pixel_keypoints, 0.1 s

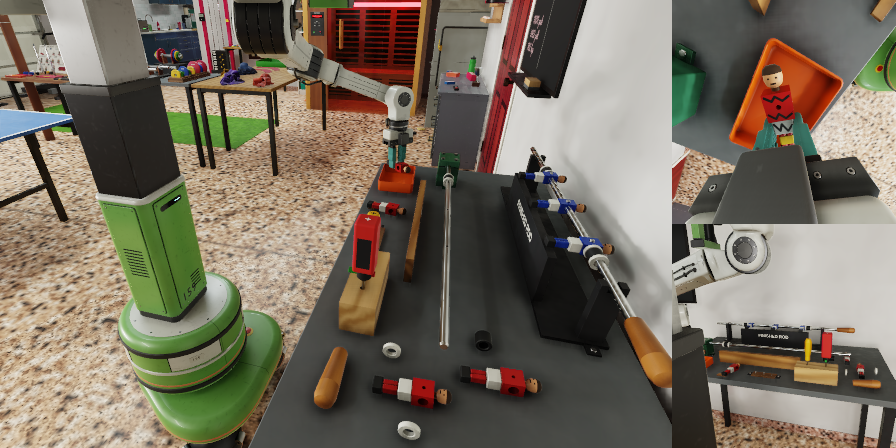R 217 -216 1315, 3 90 44, -91 20 -36, 26. Base. Camera 1366, 0 -86 -50

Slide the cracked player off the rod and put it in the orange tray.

R561360501563409500555412503 B500500500
